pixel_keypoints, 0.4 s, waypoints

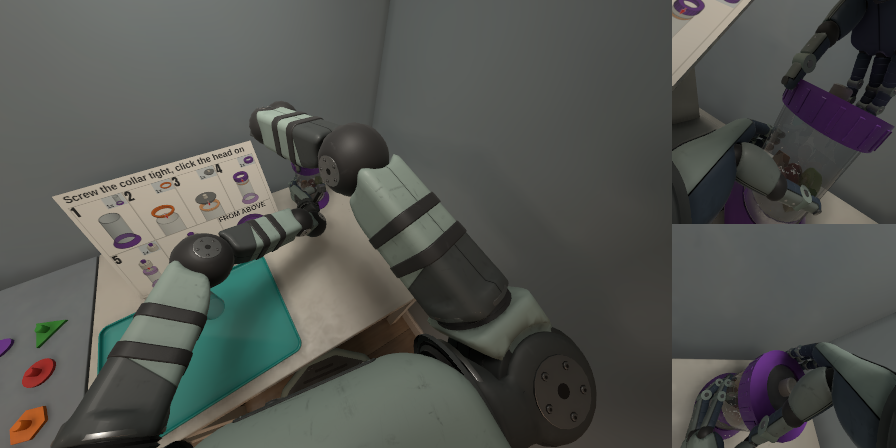R -96 -198 679, -1 59 81, 34 -76 56, 81, tips 7 -12 102, 21 93 103, 4 95 104, -10 94 100. L -90 -140 746, 34 -59 73, 94 28 -22, 81, tips 12 9 103, 18 -86 105, 4 -85 105, -10 -85 103. Base. Head -20 54. Camera 612, 0 -58 -81

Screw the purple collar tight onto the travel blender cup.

R463347502462417505474390498t507554499i496465505m499475502r500493502 L455463501484439504460431499t503444496i499531502m500520498r500506501 B500500500
